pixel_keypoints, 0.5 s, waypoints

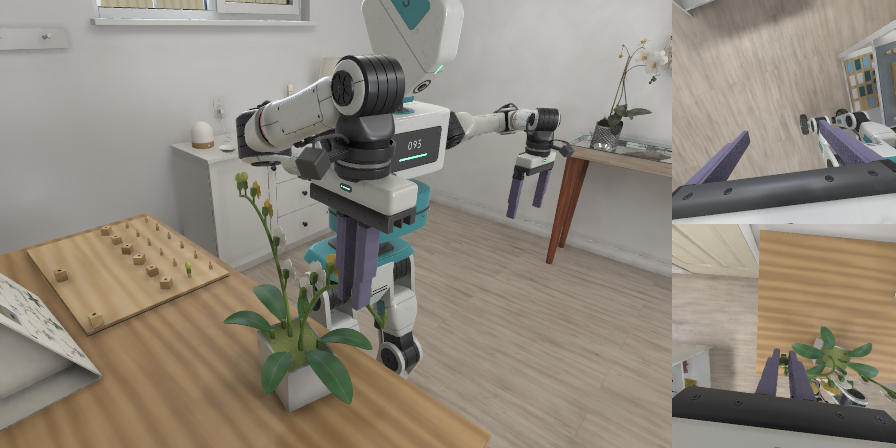R 23 90 562, -4 90 43, -67 -34 66, 16. L 555 -46 1272, -2 90 43, -79 25 -56, 128. Base. Camera 713, 2 -90 -43

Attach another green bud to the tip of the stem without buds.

R567461510562593519552581503 B500500500
